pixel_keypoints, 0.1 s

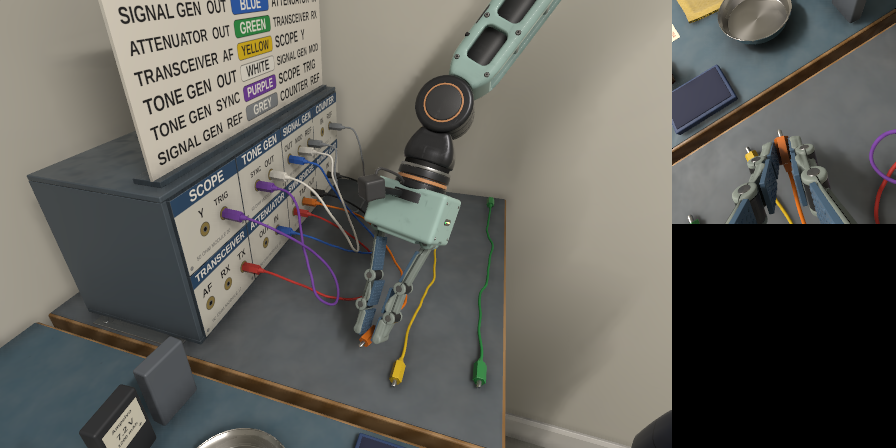R 50 127 519, -29 95 13, -78 -32 55, 14. Camera 440, -3 -86 -51

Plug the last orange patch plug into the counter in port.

R584455508556588521545577509
